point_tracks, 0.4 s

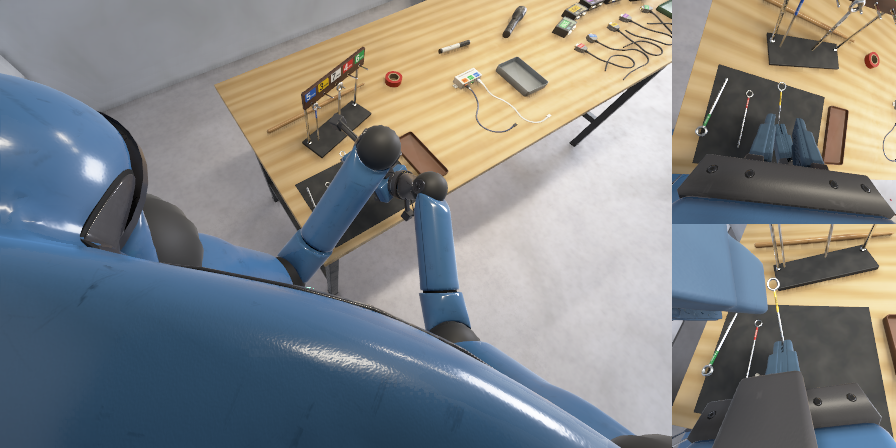R 84 -124 820, -53 -22 82, 70 -66 28, 1. L 55 -161 728, -8 -13 99, 81 -58 -1, 26. Camera 772, 0 -41 -91
0: (395.2, 182.9, 0.722)
1: (362.6, 180.7, 0.817)
2: (367.8, 176.0, 0.823)
10: (366.3, 153.1, 0.609)
11: (364.8, 152.4, 0.728)
12: (349.5, 163.4, 0.728)

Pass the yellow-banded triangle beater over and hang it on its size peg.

0: (397.6, 194.0, 0.717)
1: (362.0, 179.5, 0.795)
2: (367.2, 174.7, 0.799)
10: (366.4, 153.2, 0.609)
11: (364.9, 152.5, 0.727)
12: (349.6, 163.5, 0.728)
